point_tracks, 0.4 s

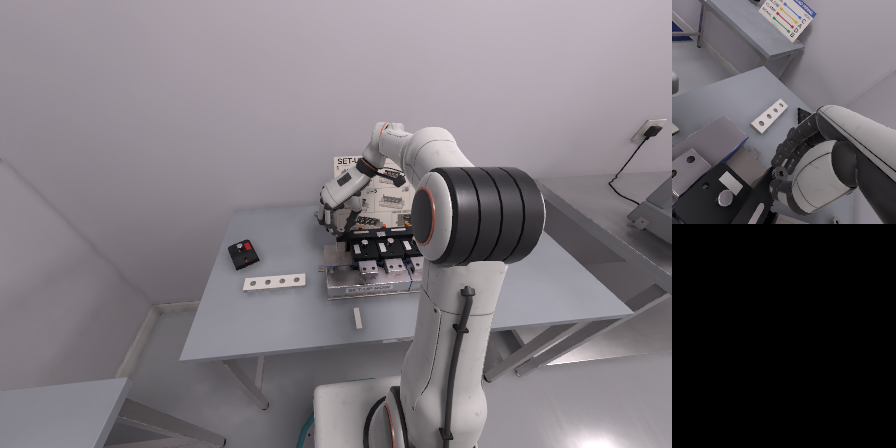R 16 15 731, 1 75 66, -96 20 -20, 15, tips 20 46 176, 34 82 177, 8 84 177, -15 61 79, -31 59 72. Base. Head -6 42. Camera 1457, 0 -74 -67
0: (340.1, 196.3, 0.652)
1: (345.4, 226.5, 0.735)
2: (334.7, 228.8, 0.728)
3: (0.020, 0.046, 0.176)
4: (0.034, 0.082, 0.177)
5: (0.008, 0.084, 0.177)
6: (-0.015, 0.061, 0.079)
7: (-0.031, 0.059, 0.072)
base: (0.000, 0.000, 0.000)
head: (-0.104, 0.733)

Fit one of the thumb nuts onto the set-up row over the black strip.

0: (340.5, 196.7, 0.649)
1: (343.1, 228.8, 0.726)
2: (337.3, 226.9, 0.733)
3: (0.023, 0.074, 0.166)
4: (0.031, 0.068, 0.172)
5: (0.008, 0.071, 0.171)
6: (-0.014, 0.061, 0.079)
7: (-0.030, 0.059, 0.073)
